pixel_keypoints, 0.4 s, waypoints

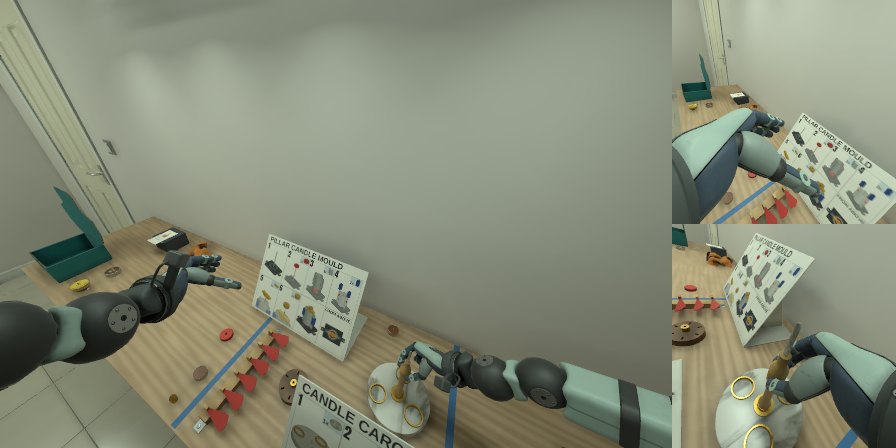R 173 362 556, -52 76 38, -14 -51 85, 18, tips 11 23 103, 20 53 105, 3 55 105, -9 36 47. L -218 94 440, 60 17 78, 70 36 -62, 81, tips 13 10 103, 18 -89 104, 3 -89 105, -11 -90 102. Base. Camera 746, 0 -86 -51

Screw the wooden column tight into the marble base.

R603675501573730495565702507t500499500i500501500m499500500r500500500 L314569500401590501380552500 B500500500
